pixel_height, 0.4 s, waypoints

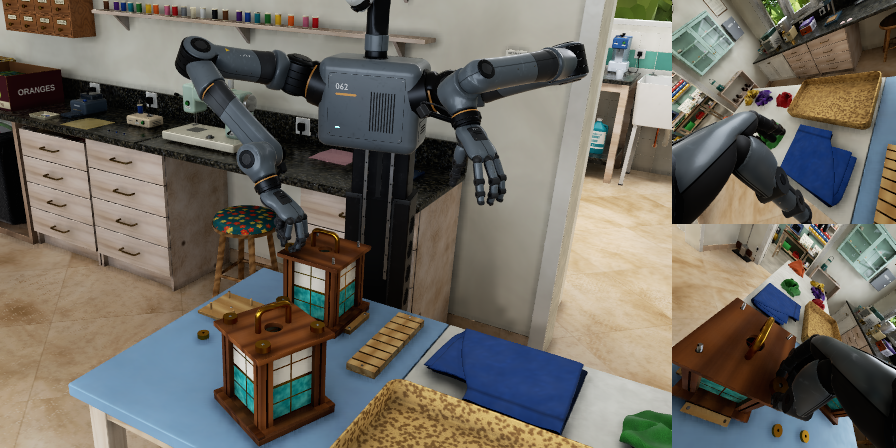R -90 621 1417, -3 100 1, 77 3 -63, 18, tips 17 29 123, 25 65 124, 6 62 123, -13 42 57. L 301 434 1311, -1 100 0, -43 -1 90, 96, tips 17 13 122, 29 -106 123, 6 -107 125, -18 -107 121. Base. Camera 824, 1 37 93, 100 -3 0

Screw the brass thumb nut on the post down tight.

R290243201500561500485t504515496i499491498m500496499r500500500 L468188390500501500500t500500500
